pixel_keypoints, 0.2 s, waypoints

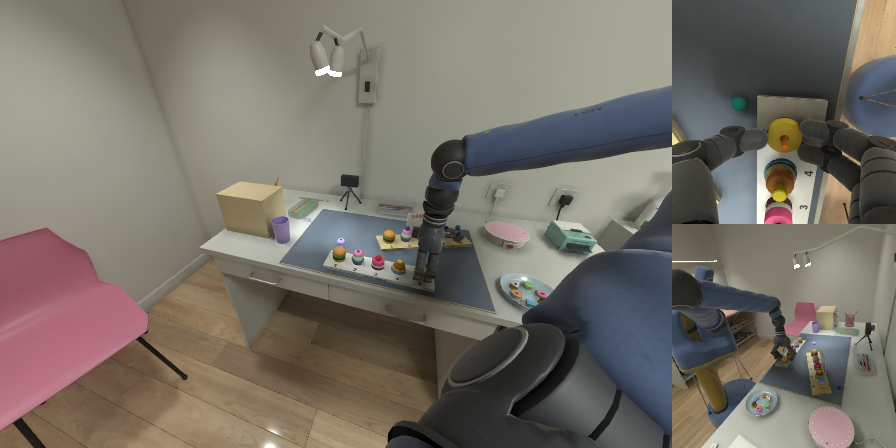R 270 148 711, 0 85 52, -30 50 -81, 33, tips 0 -29 159, 15 27 160, -15 27 161. Base. Head -37 31. Camera 534, 0 -86 -52

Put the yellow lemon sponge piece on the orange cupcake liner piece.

R591522500583561494583574505t500501500i500499500m500498499 B500500500 E501501
